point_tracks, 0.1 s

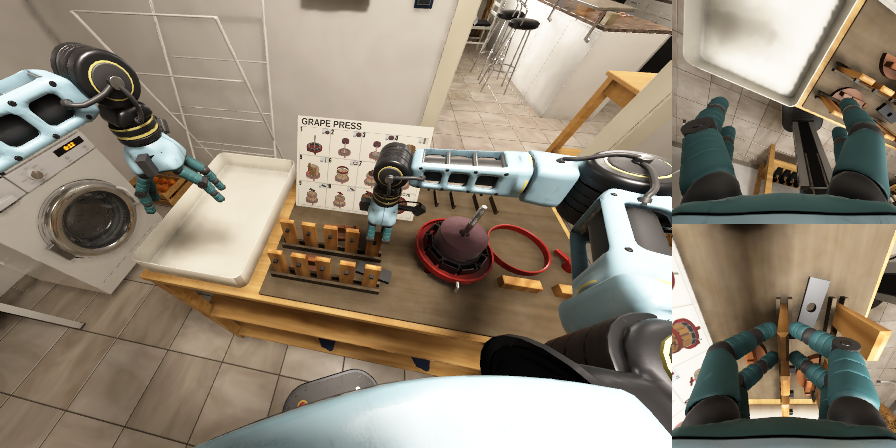R 109 26 598, 0 62 79, -18 77 -61, 11, tips 19 -15 129, 19 13 129, -19 13 129, -19 -13 129. L -313 -58 469, 0 62 79, 97 -19 15, 112, tips 19 66 131, 19 -66 131, -19 -66 131, -19 66 131. Base. Camera 1463, 0 -62 -79
0: (383.3, 201.7, 0.504)
1: (376.1, 228.3, 0.608)
2: (375.3, 237.7, 0.589)
3: (0.019, -0.015, 0.129)
4: (0.019, 0.013, 0.129)
5: (-0.019, 0.013, 0.129)
6: (-0.019, -0.013, 0.129)
10: (147.5, 143.9, 0.375)
11: (218.2, 189.9, 0.479)
12: (150.8, 200.9, 0.459)
13: (0.019, 0.066, 0.131)
14: (0.019, -0.066, 0.131)
15: (-0.019, -0.066, 0.131)
16: (-0.019, 0.066, 0.131)
base: (0.000, 0.000, 0.000)

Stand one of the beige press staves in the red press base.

0: (383.0, 203.4, 0.507)
1: (375.8, 229.6, 0.611)
2: (375.0, 238.7, 0.592)
3: (0.019, -0.014, 0.132)
4: (0.019, 0.014, 0.131)
5: (-0.019, 0.016, 0.131)
6: (-0.019, -0.016, 0.131)
10: (147.4, 143.9, 0.374)
11: (218.1, 189.9, 0.479)
12: (150.7, 201.0, 0.459)
